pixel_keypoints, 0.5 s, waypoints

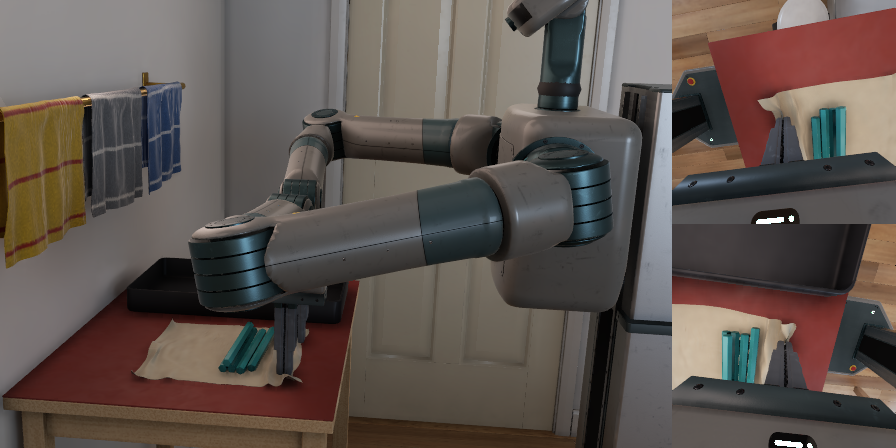R -71 207 1410, -3 97 23, 99 5 -10, 2. L -86 239 1270, -4 97 22, -99 -6 9, 2. Base. Camera 539, 3 -97 -23

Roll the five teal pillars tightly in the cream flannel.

R459552496451644497466645496 L447587495437687495453690495 B500500500
